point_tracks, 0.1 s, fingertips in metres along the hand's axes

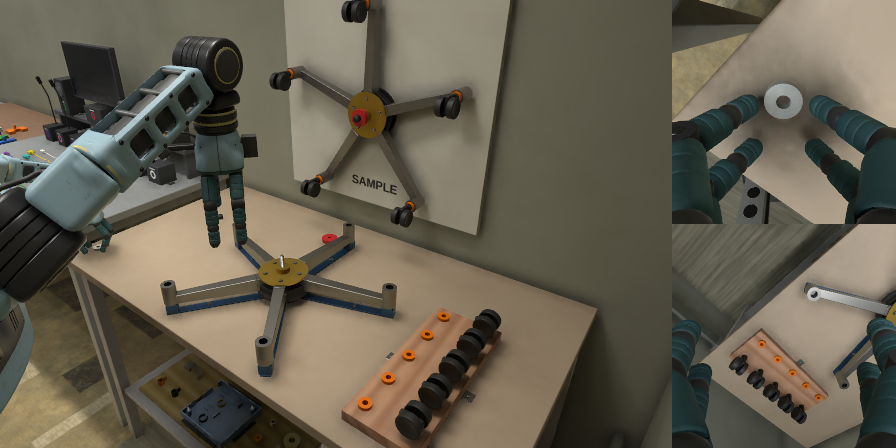R -164 -12 710, 1 89 46, -20 -45 87, 112, tips 19 -66 131, 19 66 131, -19 66 131, -19 -66 131. L -713 64 1389, 1 89 46, 99 -8 13, 33, tips 19 25 131, 19 -25 131, -19 -24 131, -19 25 131. Base. Camera 715, -1 -89 -46
0: (217.0, 138.1, 0.655)
1: (227.0, 235.6, 0.653)
2: (226.9, 197.4, 0.767)
3 thumb: (0.019, -0.066, 0.131)
4 index: (0.019, 0.066, 0.131)
5 middle: (-0.019, 0.066, 0.131)
6 ring: (-0.019, -0.066, 0.131)
10: (83.8, 208.2, 1.334)
11: (103.9, 244.0, 1.393)
12: (84.8, 245.6, 1.386)
13 thumb: (0.019, 0.025, 0.131)
14 index: (0.019, -0.025, 0.131)
15 middle: (-0.019, -0.024, 0.131)
16 ring: (-0.019, 0.025, 0.131)
base: (0.000, 0.000, 0.000)

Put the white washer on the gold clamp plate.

0: (216.8, 138.1, 0.655)
1: (226.9, 235.6, 0.653)
2: (226.8, 197.4, 0.767)
10: (84.3, 211.4, 1.338)
11: (104.4, 246.9, 1.397)
12: (85.3, 248.5, 1.390)
14 index: (0.019, -0.024, 0.131)
